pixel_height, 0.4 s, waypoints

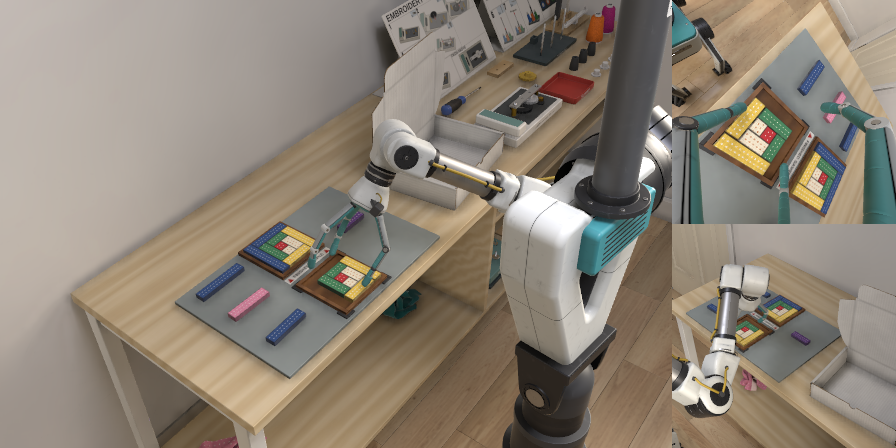R -56 1020 1126, -44 85 -29, -83 -27 48, 125, tips 0 -69 199, 60 34 200, -60 35 200. Base. Camera 1094, -4 63 78, 100 6 0

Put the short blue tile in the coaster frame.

R300282079499579504501t500500500i500500500m500500500 B500500500
